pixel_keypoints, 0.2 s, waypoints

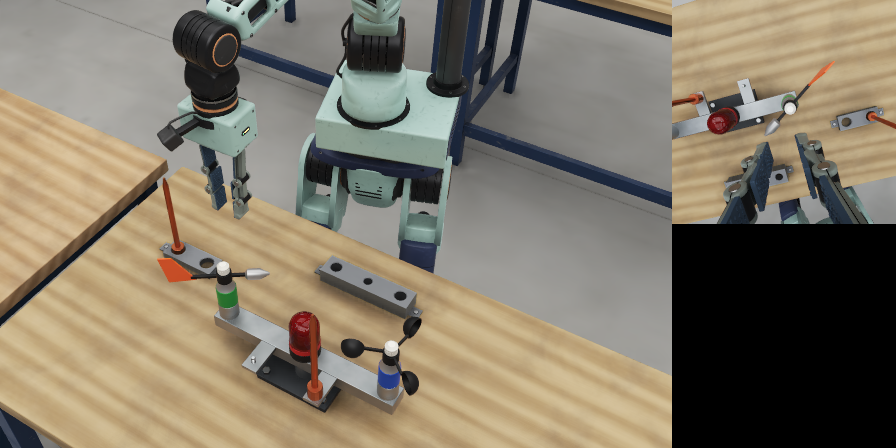R -166 -37 1221, 1 72 70, -86 -35 37, 30. Base. Camera 1173, 0 -71 -71

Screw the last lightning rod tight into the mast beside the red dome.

R363349536386442538357433531 B500500500
